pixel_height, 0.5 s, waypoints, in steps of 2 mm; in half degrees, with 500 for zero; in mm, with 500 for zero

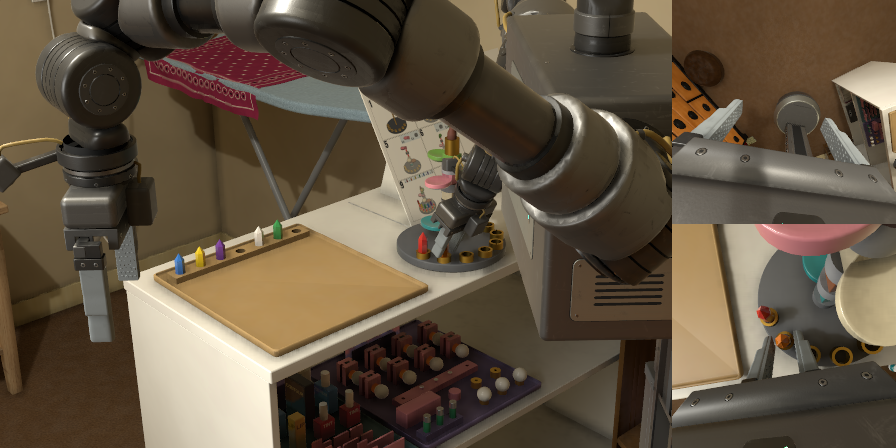R 175 860 1835, -31 88 36, 76 0 65, 27. L -220 467 907, 0 100 0, 2 0 100, 110. Camera 1688, -1 40 92, 100 3 0

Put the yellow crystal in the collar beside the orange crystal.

R429218445 L115295611500500500500
